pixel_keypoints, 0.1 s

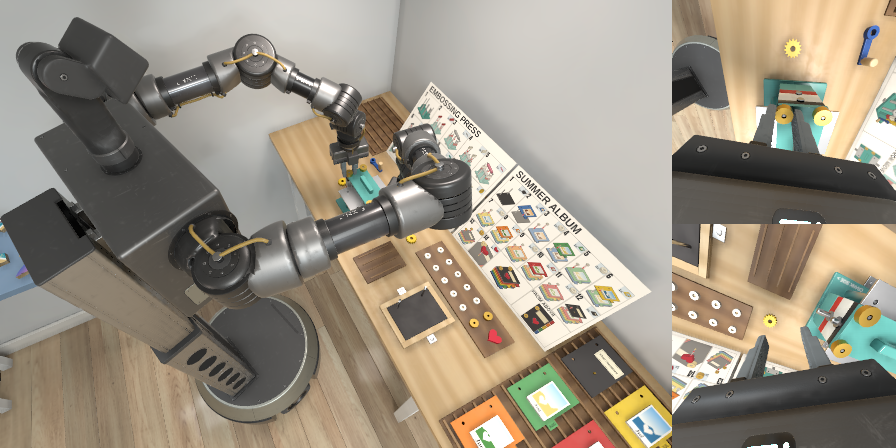R 200 -31 1056, 4 54 84, -88 -38 28, 46. L 43 -170 1153, 4 55 84, 96 -26 13, 23. Base. Camera 1027, -4 -54 -84

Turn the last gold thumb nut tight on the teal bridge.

R571445499 L512380499517421495507419505 B500500500
